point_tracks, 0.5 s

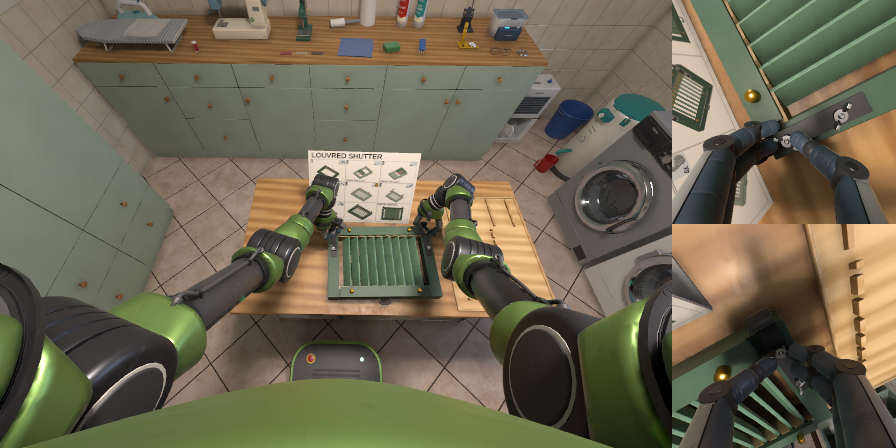R 357 29 1014, 12 70 70, 92 18 -35, 11, tips 0 -15 146, 12 14 147, -12 13 146. L -6 31 1014, 29 42 86, -53 82 -22, 11, tips 0 15 146, 12 -13 147, -12 -14 147. Base. Camera 965, 0 -49 -87
0: (429.9, 207.8, 0.929)
1: (421.7, 229.7, 1.019)
2: (430.0, 231.2, 1.008)
3: (0.000, -0.015, 0.146)
4: (0.012, 0.014, 0.147)
5: (-0.012, 0.013, 0.146)
10: (323.5, 217.4, 0.910)
11: (331.3, 234.1, 1.010)
12: (335.5, 227.5, 1.017)
13: (0.000, 0.015, 0.146)
14: (0.012, -0.013, 0.147)
15: (-0.012, -0.014, 0.147)
base: (0.000, 0.000, 0.000)

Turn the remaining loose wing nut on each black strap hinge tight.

0: (435.9, 206.9, 0.930)
1: (422.5, 227.3, 1.024)
2: (427.6, 232.4, 1.005)
3: (0.000, -0.014, 0.146)
4: (0.012, 0.013, 0.147)
10: (323.2, 214.3, 0.915)
11: (329.6, 233.3, 1.011)
12: (335.7, 228.9, 1.014)
13: (0.000, 0.013, 0.145)
15: (-0.012, -0.014, 0.146)
